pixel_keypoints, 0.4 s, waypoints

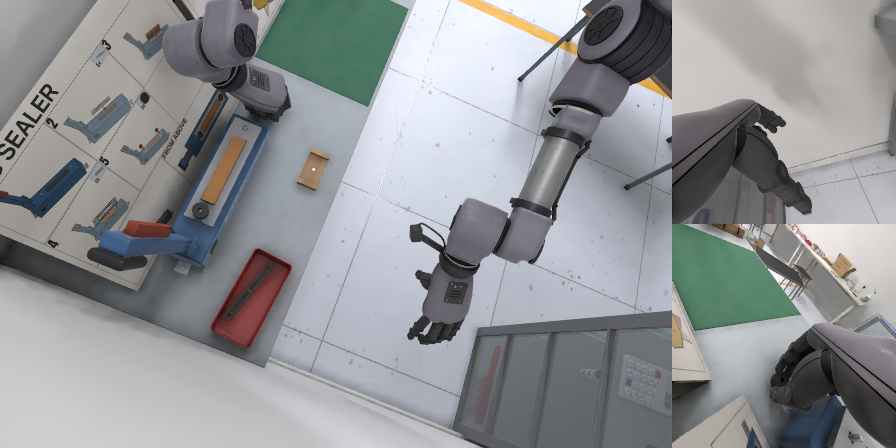R -143 -230 839, -18 28 94, 97 -10 21, 21, tips 15 26 125, 22 62 126, 5 62 126, -11 40 66, -27 38 59. L 157 154 807, -18 27 95, 10 -95 29, 96, tips 15 12 123, 26 -105 124, 5 -106 125, -16 -106 122, -40 -102 103. Base. Camera 774, 18 -27 -95

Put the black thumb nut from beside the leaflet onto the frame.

R428268497421325500433324496t502520495i499488497m500494497r500500496l500500497 L607608500 B500500500
